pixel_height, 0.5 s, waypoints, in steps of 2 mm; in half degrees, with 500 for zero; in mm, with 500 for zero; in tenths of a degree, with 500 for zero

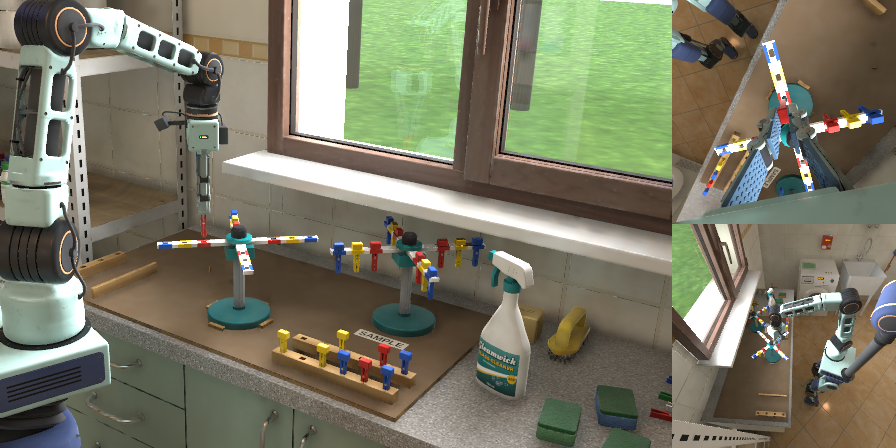R -258 518 1584, 0 100 0, -22 0 98, 13. Base. Camera 1695, 1 33 94, 100 -4 0

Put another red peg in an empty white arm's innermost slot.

R202207583500500500487 B501499500
